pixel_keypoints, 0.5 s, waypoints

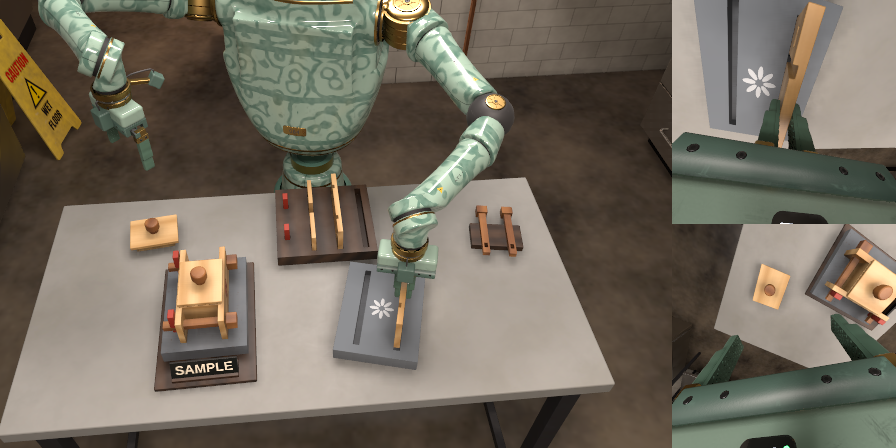R -408 -149 1220, 0 68 74, 73 51 -46, 110. L 136 134 1239, 0 71 71, 99 12 -12, 12. Base. Camera 1968, 0 -68 -74

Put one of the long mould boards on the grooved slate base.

R279313500 L571542509571602508561600507 B500500500
